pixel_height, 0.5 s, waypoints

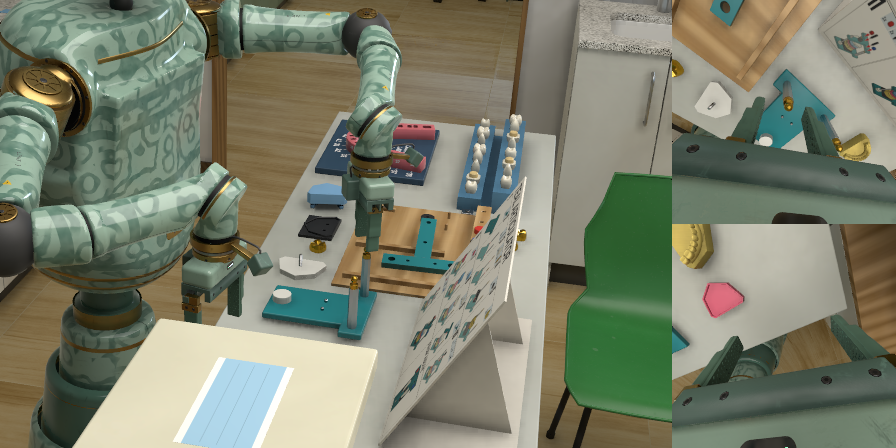R -138 853 1400, 0 100 0, -40 0 -92, 110. L 90 847 1699, 0 100 0, 29 0 -96, 47. Base. Camera 974, 2 44 90, 100 -4 0

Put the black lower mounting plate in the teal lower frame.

R214325121500500500500 L345199136500523501563 B500500500
